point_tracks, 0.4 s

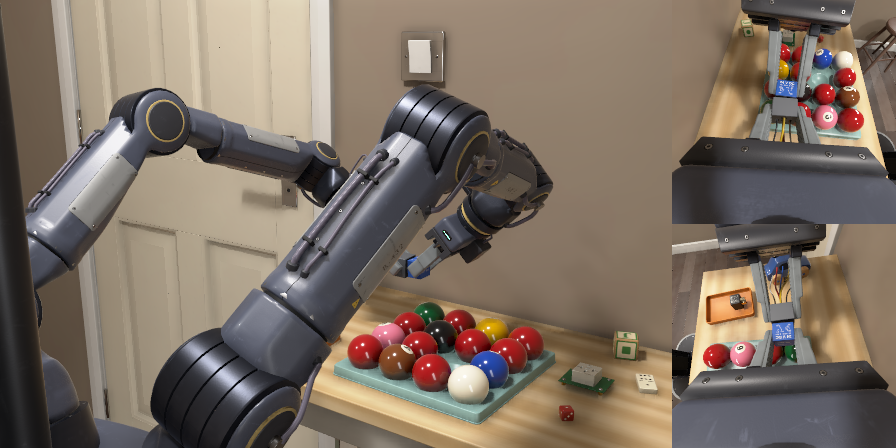R 138 66 1196, -54 57 62, 64 -20 74, 27. L 104 63 1223, 63 72 -30, -60 21 -77, 31. Base. Camera 492, -1 -97 -25
0: (471.8, 221.2, 1.122)
1: (413.9, 268.1, 1.178)
2: (430.3, 260.9, 1.213)
10: (352.2, 208.8, 1.259)
11: (390.6, 265.8, 1.204)
12: (407.7, 257.9, 1.243)
base: (0.000, 0.000, 0.000)

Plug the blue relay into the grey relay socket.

0: (471.7, 225.4, 1.131)
1: (414.0, 265.9, 1.194)
2: (420.5, 262.5, 1.211)
10: (356.3, 209.9, 1.253)
11: (400.8, 264.2, 1.209)
12: (407.4, 261.1, 1.224)
